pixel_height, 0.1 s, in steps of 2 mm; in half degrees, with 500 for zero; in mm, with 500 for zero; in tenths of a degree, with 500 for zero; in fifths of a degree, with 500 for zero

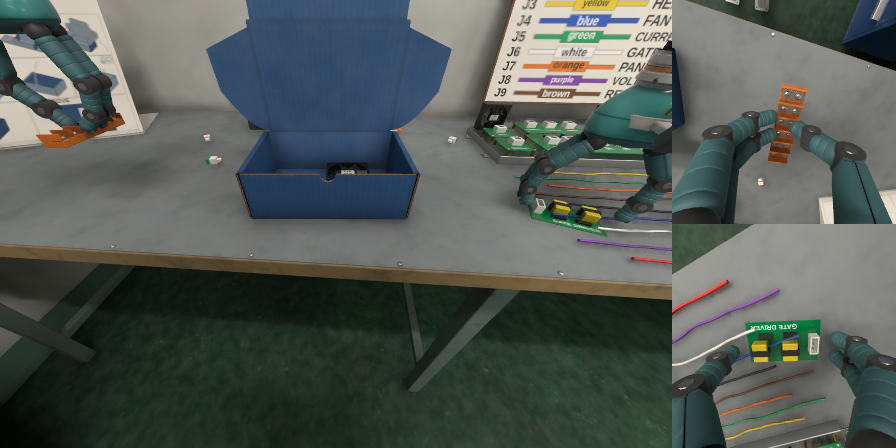R 351 196 267, 0 100 -2, -90 1 43, 100, tips 0 -59 146, 12 58 147, -12 59 147. L -339 95 311, -1 100 0, -99 -1 -15, 12, tips 0 15 144, 12 -15 146, -12 -15 146. Base. Head 0 42. Camera 1024, 0 67 74, 100 0 0

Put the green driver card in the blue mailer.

R570206409500500500495t500502501i500498501m500498500 L077118465500500500488t500491496i500507497m500508497 B500500500 E500500
